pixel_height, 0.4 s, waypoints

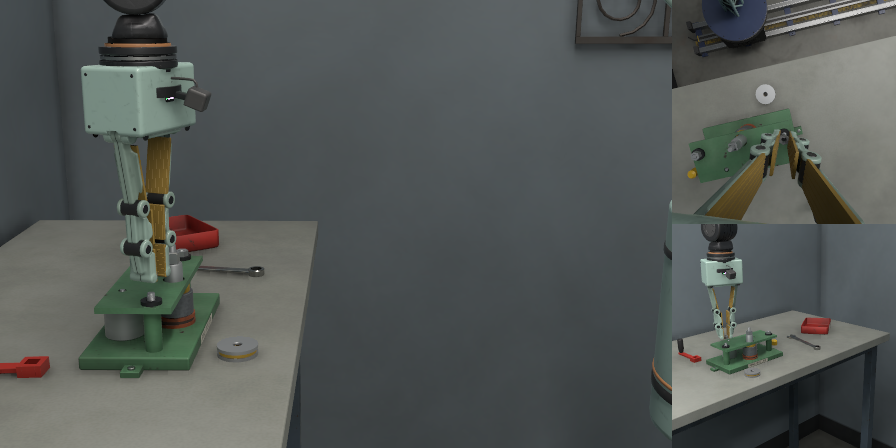R -232 303 1007, 0 100 0, -38 0 -93, 16. Base. Camera 440, 0 25 97, 100 0 0

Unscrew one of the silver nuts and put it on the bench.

R154250153500556499494 B500500500
